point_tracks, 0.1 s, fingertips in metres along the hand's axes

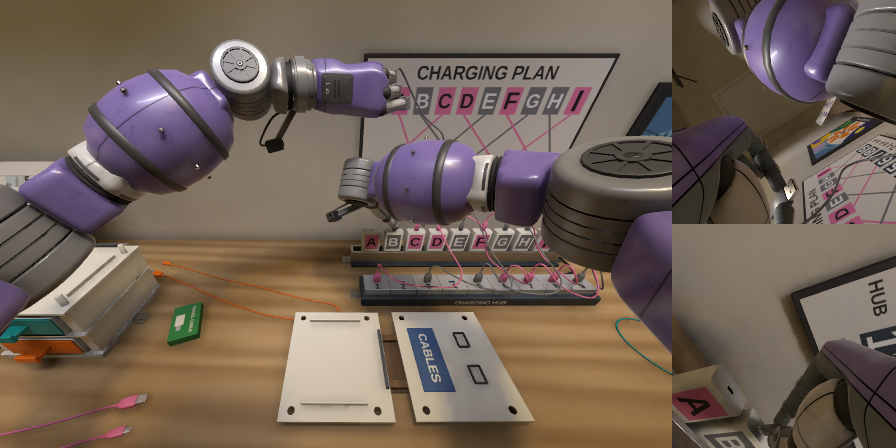R 144 -4 594, 57 65 50, 4 -63 77, 0, tips 15 39 124, 16 55 125, 6 46 63, -10 43 55. L 85 -204 392, 61 -38 69, -79 -33 52, 4, tips 17 -33 106, 19 -59 107, 7 -45 63, -10 -43 57. Base. Head 0 33. Camera 441, 0 -84 -54
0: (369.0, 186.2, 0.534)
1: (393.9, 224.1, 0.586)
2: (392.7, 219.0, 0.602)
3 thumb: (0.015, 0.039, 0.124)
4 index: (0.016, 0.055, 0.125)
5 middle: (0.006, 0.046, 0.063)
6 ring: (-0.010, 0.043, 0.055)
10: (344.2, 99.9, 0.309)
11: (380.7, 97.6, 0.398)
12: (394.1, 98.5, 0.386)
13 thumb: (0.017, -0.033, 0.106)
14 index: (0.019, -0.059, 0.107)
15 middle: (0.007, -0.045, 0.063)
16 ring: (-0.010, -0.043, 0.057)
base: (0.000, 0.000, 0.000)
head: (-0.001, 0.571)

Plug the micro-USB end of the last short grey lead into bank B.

0: (375.5, 182.6, 0.529)
1: (393.7, 223.9, 0.586)
2: (392.7, 218.9, 0.601)
3 thumb: (0.016, 0.050, 0.120)
4 index: (0.018, 0.045, 0.121)
5 middle: (0.006, 0.045, 0.064)
6 ring: (-0.010, 0.043, 0.056)
10: (344.3, 100.0, 0.309)
11: (381.9, 97.8, 0.397)
12: (392.9, 98.5, 0.387)
13 thumb: (0.017, -0.036, 0.105)
14 index: (0.019, -0.055, 0.105)
16 ring: (-0.010, -0.042, 0.056)
